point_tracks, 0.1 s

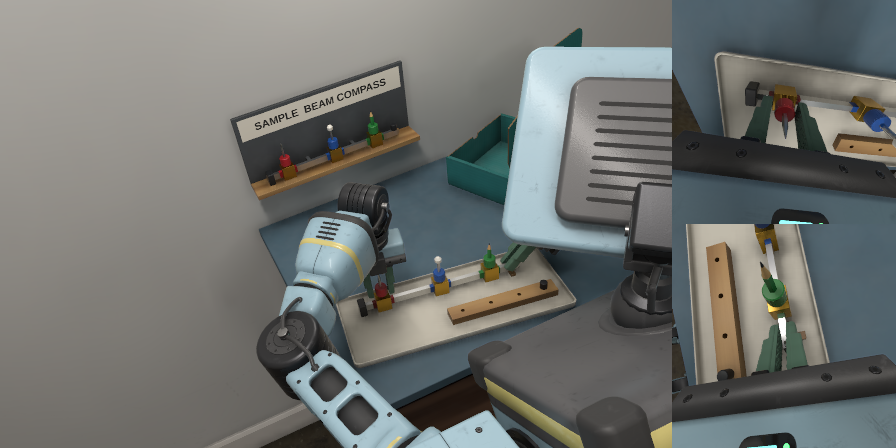R 345 75 1214, -49 75 44, -21 -59 78, 7. L 86 124 1183, 18 76 62, 97 -23 -1, 29. Base. Camera 898, -17 -77 -62
0: (547.6, 215.1, 1.161)
1: (511.7, 265.4, 1.203)
2: (505.8, 256.6, 1.224)
10: (370.0, 241.0, 1.109)
11: (391.7, 284.4, 1.183)
12: (366.9, 290.2, 1.183)
base: (0.000, 0.000, 0.000)

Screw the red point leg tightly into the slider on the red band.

0: (547.5, 215.0, 1.161)
1: (510.8, 264.1, 1.206)
2: (506.4, 257.6, 1.222)
10: (370.1, 240.9, 1.107)
11: (389.2, 280.5, 1.191)
12: (369.2, 293.5, 1.174)
